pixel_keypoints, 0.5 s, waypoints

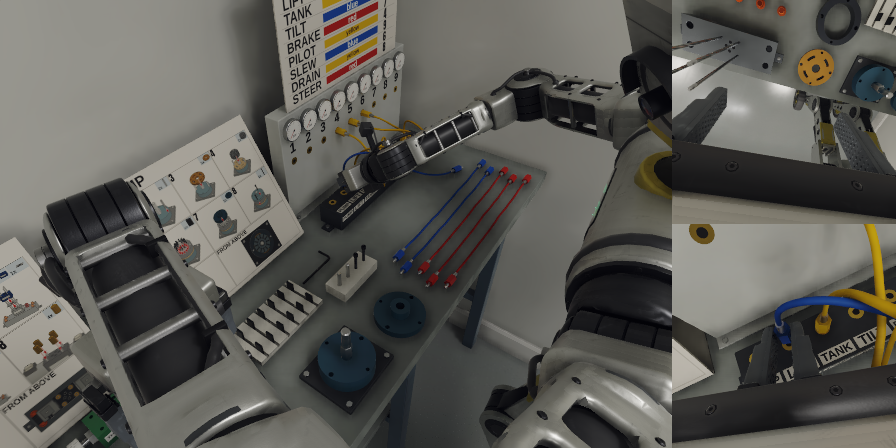R 24 -105 1073, -44 8 89, 79 -43 43, 15. L -151 160 457, 4 74 67, 57 -57 60, 110. Base. Camera 735, -4 -74 -67

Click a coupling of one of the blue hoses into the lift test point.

R535429517506446518513441512 L311628501 B500500500
